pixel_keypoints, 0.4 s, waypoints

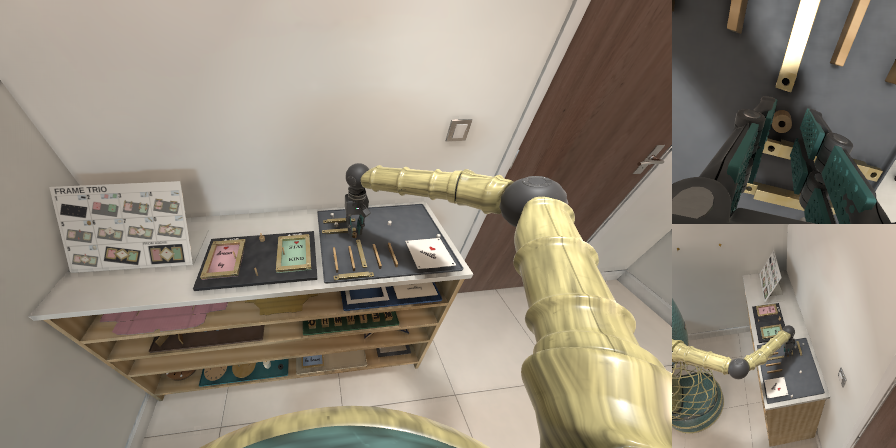R 74 15 1013, -1 76 64, -99 7 -9, 26. Base. Head -9 40. Camera 722, 0 -76 -65

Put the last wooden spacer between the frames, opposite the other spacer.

R519476520 B500500500 E500500
